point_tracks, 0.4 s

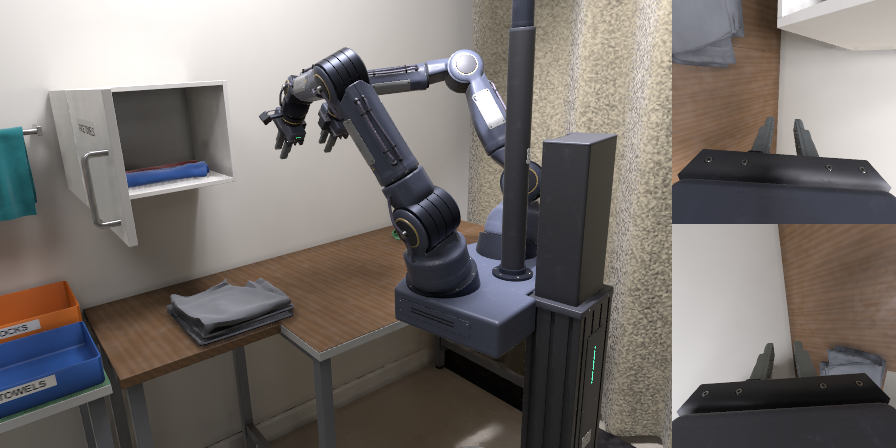R -32 -243 1572, -29 60 74, 44 78 -45, 28. L -159 -214 1498, -30 59 75, -44 -78 44, 28. Base. Camera 665, -6 -96 -28
0: (336.0, 113.5, 1.483)
1: (321.1, 137.8, 1.583)
2: (327.8, 148.9, 1.561)
10: (290.1, 118.6, 1.409)
11: (277.2, 143.4, 1.509)
12: (283.8, 155.3, 1.488)
base: (0.000, 0.000, 0.000)

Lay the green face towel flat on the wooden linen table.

0: (335.9, 113.6, 1.484)
1: (320.9, 137.9, 1.584)
2: (327.7, 149.0, 1.562)
10: (290.0, 118.7, 1.410)
11: (277.0, 143.6, 1.510)
12: (283.6, 155.4, 1.489)
base: (0.021, -0.099, -0.035)
